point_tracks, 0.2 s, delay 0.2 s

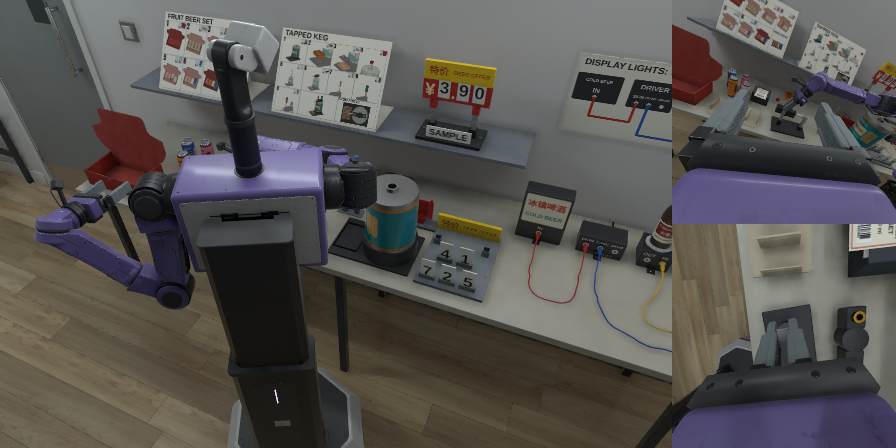R -369 -136 1788, -34 61 72, 33 -64 70, 15. L -626 -103 1397, 39 -57 72, 90 6 -44, 94. Base. Camera 1977, -4 -75 -66
0: (239.2, 162.2, 1.702)
1: (230.0, 188.2, 1.776)
2: (234.6, 182.5, 1.800)
10: (79.5, 209.6, 1.310)
11: (126.6, 186.9, 1.372)
12: (98.2, 185.6, 1.421)
base: (0.000, 0.000, 0.000)

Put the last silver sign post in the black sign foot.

0: (240.7, 169.4, 1.722)
1: (232.5, 193.5, 1.801)
2: (235.1, 190.3, 1.815)
10: (79.5, 209.7, 1.310)
11: (126.6, 186.9, 1.372)
12: (98.2, 185.6, 1.421)
base: (0.000, 0.000, -0.001)
